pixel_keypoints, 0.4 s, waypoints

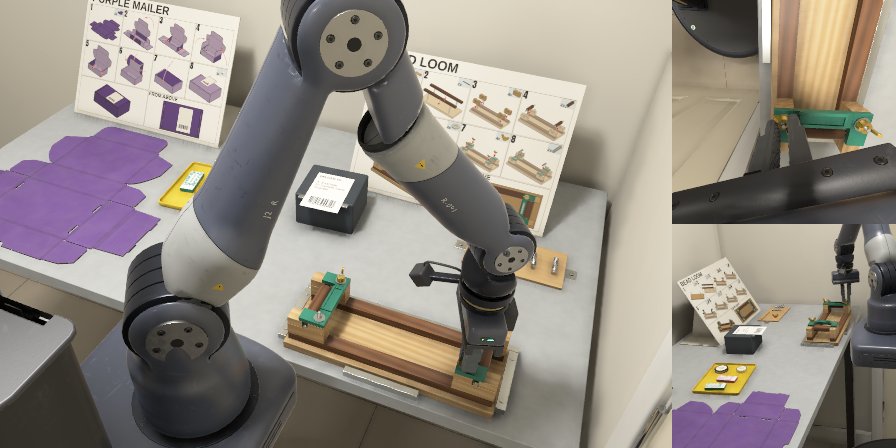R 188 191 868, -2 78 63, 5 -63 78, 12. Base. Camera 789, 2 -77 -64

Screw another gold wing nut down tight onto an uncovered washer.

R645611500628707506632691494 B500500500
